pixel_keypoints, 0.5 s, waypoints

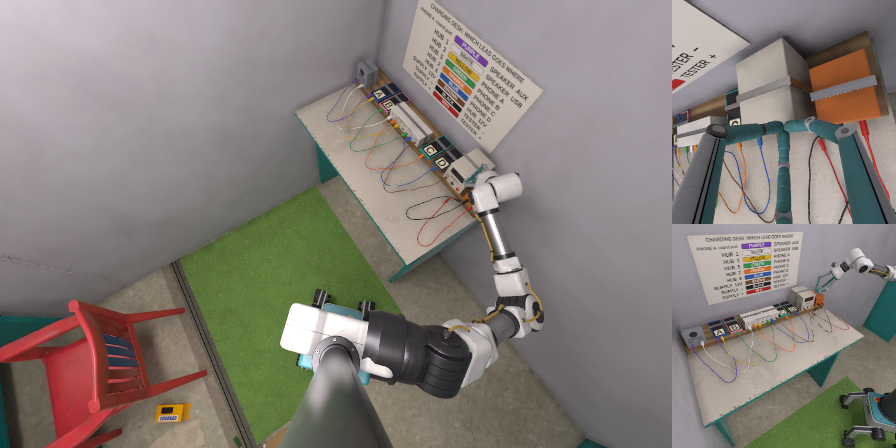R 558 -186 1101, 14 -26 95, -18 94 29, 1, tips 0 -7 198, 6 3 198, -6 3 198. Base. Camera 1142, -1 -36 -93

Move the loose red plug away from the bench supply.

R646436501635425499633436502t500494501i505503501m495503501 B500500500
